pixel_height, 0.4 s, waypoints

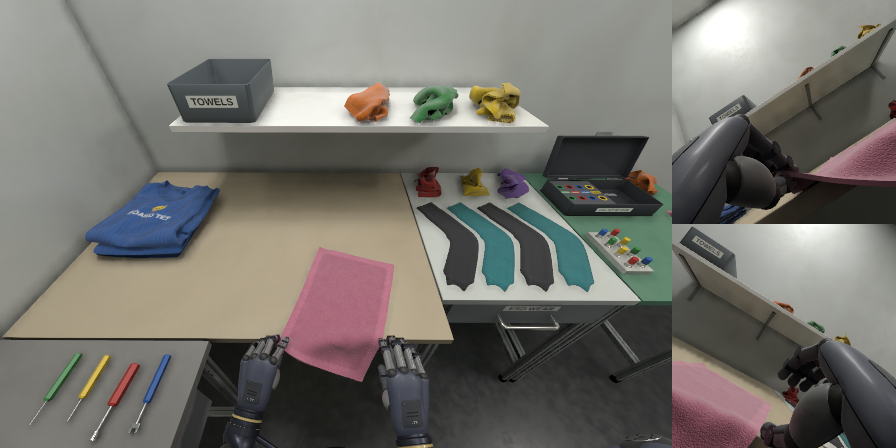R 101 577 209, -12 51 85, 3 -86 52, 50, tips 15 14 124, 21 79 125, 4 79 126, -12 80 122, -28 82 109. L -126 619 255, 19 41 89, -9 91 -40, 0, tips 14 -40 124, 22 -51 126, 2 -47 124, -12 -47 122, -28 -49 109. Base. Head 0 43. Camera 644, 0 68 73, 100 0 0

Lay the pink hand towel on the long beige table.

R383292076485499490501t500500500i500500500m500500500r500500500l500500500 L281342026t506466482i497521490m503508495r500500500l500500500 B500500500 E501500
